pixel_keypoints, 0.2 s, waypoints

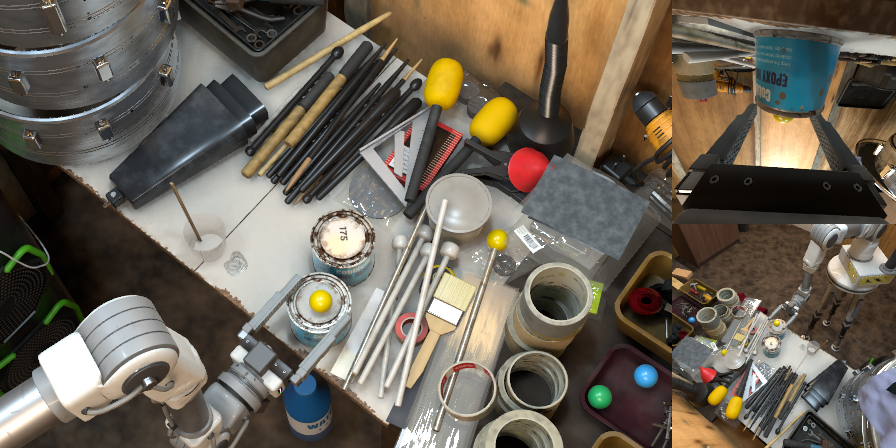R -24 110 1558, 65 -71 27, -76 -58 30, 79. Camera 1547, -2 -43 -90

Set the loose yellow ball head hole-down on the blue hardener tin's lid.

R416726494501663494446597495
